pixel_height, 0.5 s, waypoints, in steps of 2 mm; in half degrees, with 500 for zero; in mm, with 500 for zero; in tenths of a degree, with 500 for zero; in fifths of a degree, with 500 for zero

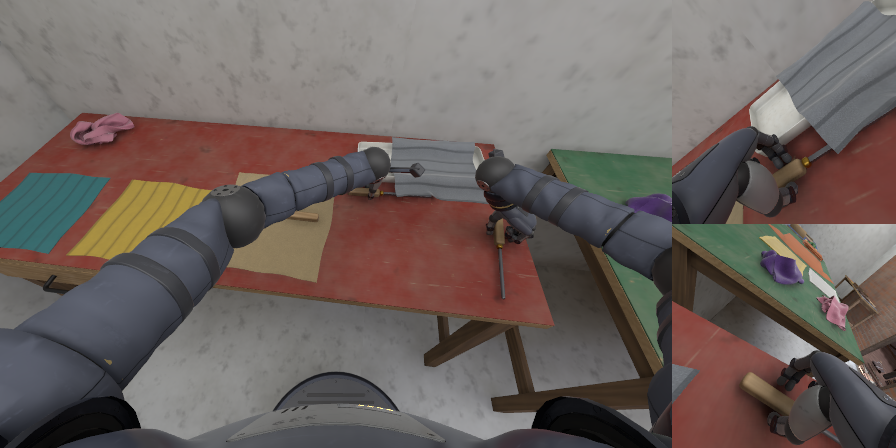R 432 590 392, 0 100 0, 96 0 -29, 37, tips 15 21 124, 23 73 125, 6 73 125, -10 40 66, -22 39 59. L 101 589 540, -1 100 0, -7 0 -100, 27, tips 15 -29 123, 23 -70 125, 6 -71 125, -10 -40 65, -22 -39 59. Base. Head 0 54. Camera 1407, 0 81 58, 100 0 0

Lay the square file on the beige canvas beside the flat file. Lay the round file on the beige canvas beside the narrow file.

R500232408500500500492t500503500i500495500m500495500r500500500l500500500 L369190409500500500502t500503501i500501500m500502500r500500501l500500501 B500500500 E499500
